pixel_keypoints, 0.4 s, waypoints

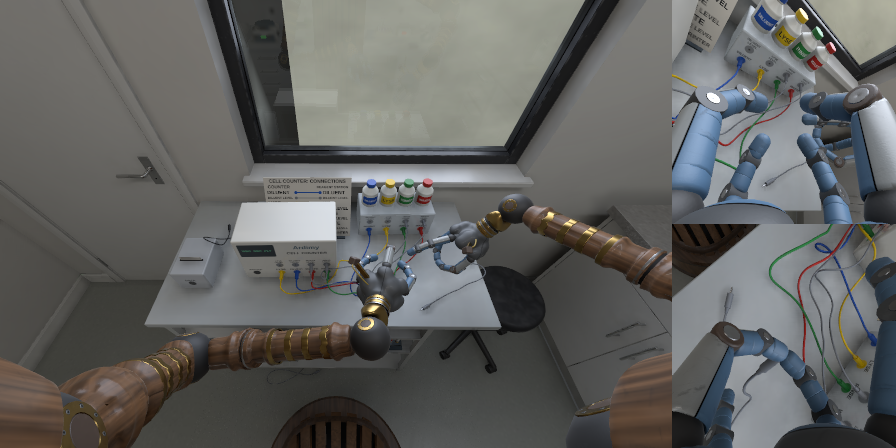R 336 126 901, -55 60 59, -8 -73 67, 0, tips 0 -7 163, 117 0 176, 0 7 163, -117 0 176. L 150 111 787, 29 -42 86, 10 -88 -47, 57, tips 0 38 178, 38 0 179, 0 -38 179, -38 0 179. Base. Head 0 50. Camera 1755, 0 -64 -77

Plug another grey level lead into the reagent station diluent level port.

R624521501592552489592546492t500518483i499500500m500473473r501500500 L544594501553537498547573503t500500500i500500500m500500500r500500500 B499500500
